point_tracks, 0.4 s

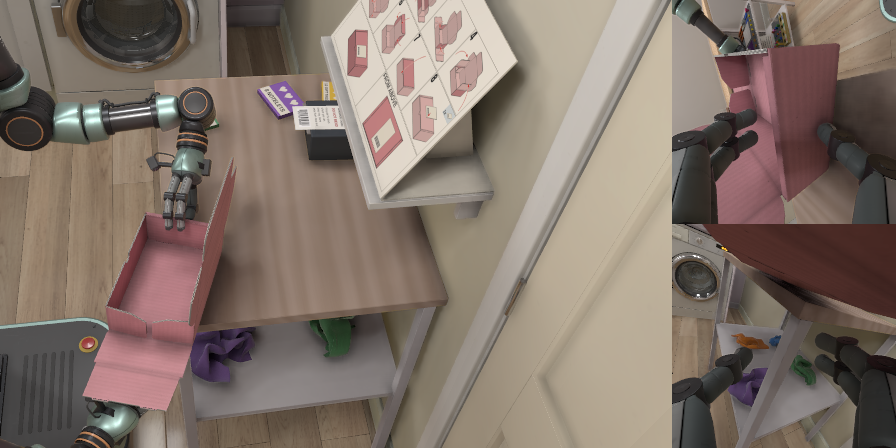R -341 260 1327, 35 -63 69, 90 3 -43, 60, tips 0 -39 145, 12 37 147, -12 38 146. L -297 3 1408, -10 98 -18, 9 19 98, 58, tips 0 41 146, 12 -33 147, -12 -33 147. Base. Camera 1967, 10 -64 -76
0: (108.2, 422.0, 1.244)
1: (128.4, 365.1, 1.344)
2: (163.4, 370.0, 1.310)
3: (0.000, -0.039, 0.145)
4: (0.012, 0.037, 0.147)
5: (-0.012, 0.038, 0.146)
10: (188.4, 163.8, 1.429)
11: (185.5, 227.9, 1.446)
12: (173.7, 220.5, 1.370)
13: (0.000, 0.041, 0.146)
14: (0.012, -0.033, 0.147)
15: (-0.012, -0.033, 0.147)
base: (0.000, 0.000, 0.000)

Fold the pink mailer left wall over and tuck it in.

0: (108.3, 422.1, 1.244)
1: (128.4, 365.2, 1.344)
2: (163.6, 370.1, 1.310)
3: (0.000, -0.040, 0.146)
4: (0.012, 0.038, 0.147)
5: (-0.012, 0.037, 0.146)
10: (190.1, 165.7, 1.434)
11: (185.1, 228.8, 1.444)
12: (176.4, 223.2, 1.382)
13: (0.000, 0.033, 0.145)
14: (0.012, -0.025, 0.146)
15: (-0.012, -0.025, 0.146)
